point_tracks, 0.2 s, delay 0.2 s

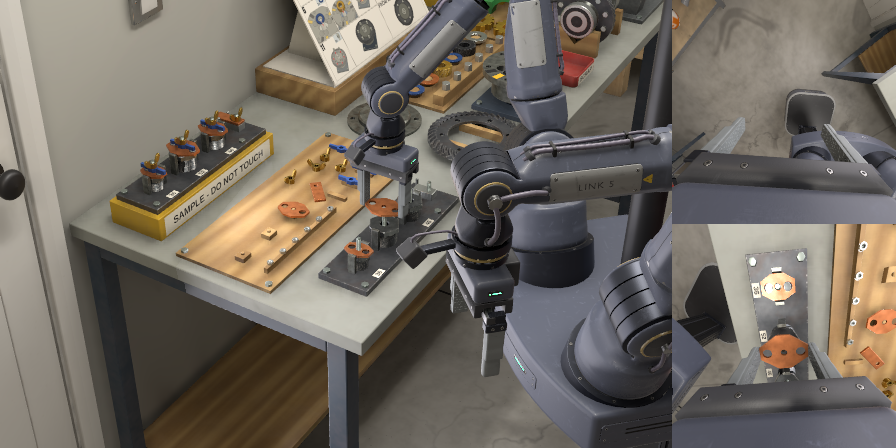R 85 -36 1983, 2 82 58, -84 -30 45, 67. L 169 134 1368, 2 82 58, -21 -56 80, 110. Base. Camera 1210, -1 -82 -58
0: (383.6, 144.5, 1.914)
1: (404.4, 209.8, 1.963)
2: (361.9, 195.4, 2.002)
10: (479.3, 254.0, 1.298)
11: (457.5, 299.8, 1.420)
12: (490.9, 368.0, 1.316)
base: (0.000, 0.000, 0.000)

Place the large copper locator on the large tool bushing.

0: (384.1, 149.3, 1.919)
1: (402.4, 213.5, 1.971)
2: (364.8, 200.7, 2.006)
